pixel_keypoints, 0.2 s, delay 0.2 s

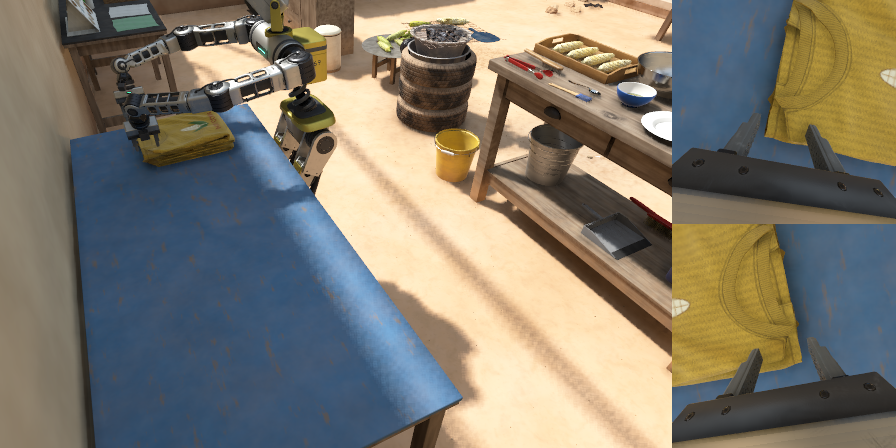R -806 -425 1889, 17 92 36, -89 30 -34, 63. L -706 -294 1737, -15 50 85, 89 -30 33, 63. Base. Camera 1795, 0 -76 -65

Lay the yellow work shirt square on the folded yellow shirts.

R292297498311340498288345496 L304347499320377499297383497 B500500500
